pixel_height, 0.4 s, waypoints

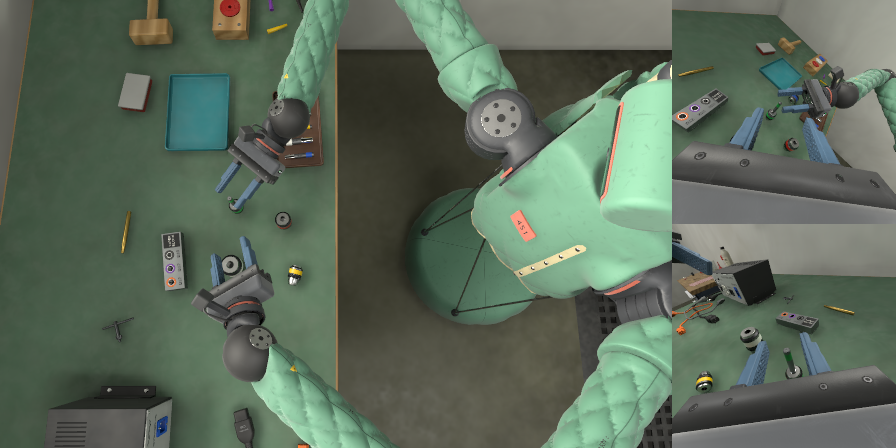R -220 967 268, -61 28 -74, -77 1 64, 44. L -190 861 129, -29 47 84, 85 -28 45, 56. Camera 1079, 1 98 21, 100 -1 0

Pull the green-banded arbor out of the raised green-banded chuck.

R233199079499497502500 L230252217
